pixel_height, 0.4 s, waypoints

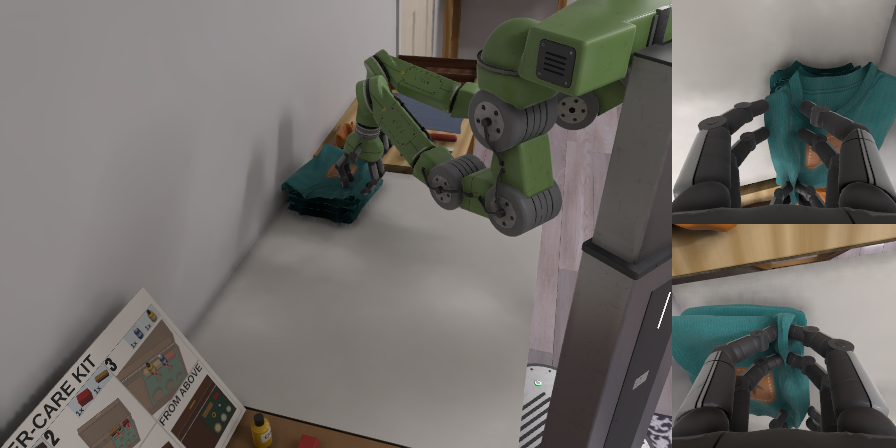R 57 821 1501, -11 99 2, 91 11 -41, 4, tips 18 -11 145, 18 8 144, -18 8 144, -18 -7 144. L 13 818 1353, -18 98 8, -89 -19 41, 33, tips 19 25 146, 18 -25 147, -18 -25 147, -18 25 147. Base. Camera 916, -3 57 82, 100 5 0

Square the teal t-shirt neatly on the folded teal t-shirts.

R371155095500500500496t500530481i500460470m500461471r500539471 L358187087508500518501t500500500i500501500m500501500r500499500 B500500500
